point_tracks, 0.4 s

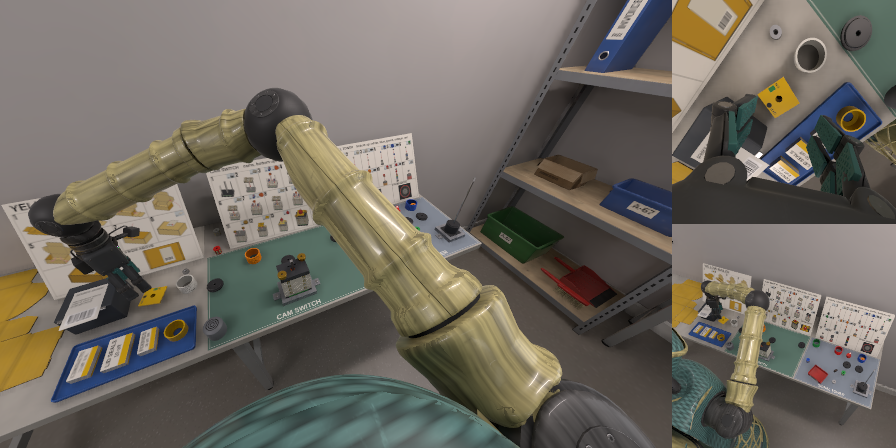R -550 156 605, 0 75 66, 77 42 -48, 76. Base. Camera 636, 0 -75 -66
0: (101.0, 251.1, 0.527)
1: (125.8, 271.6, 0.629)
2: (137.7, 290.9, 0.582)
base: (0.000, 0.000, 0.000)

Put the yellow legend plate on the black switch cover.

0: (109.0, 252.6, 0.549)
1: (143.0, 267.8, 0.663)
2: (131.1, 295.9, 0.594)
